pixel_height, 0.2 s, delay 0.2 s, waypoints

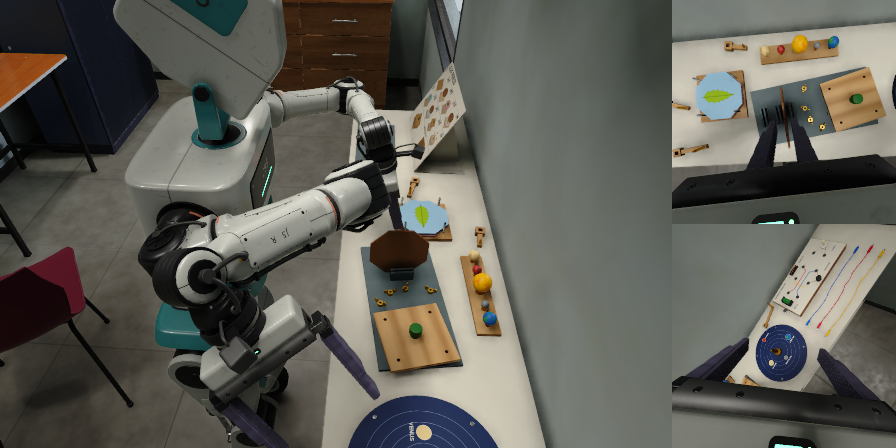R -17 583 283, 54 82 -19, -82 45 -36, 128. L 150 784 895, 26 97 0, 0 0 -100, 26. Base. Camera 986, 0 67 75, 100 1 0

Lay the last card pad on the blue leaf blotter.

R324417403500499500500 L397224185500500499500
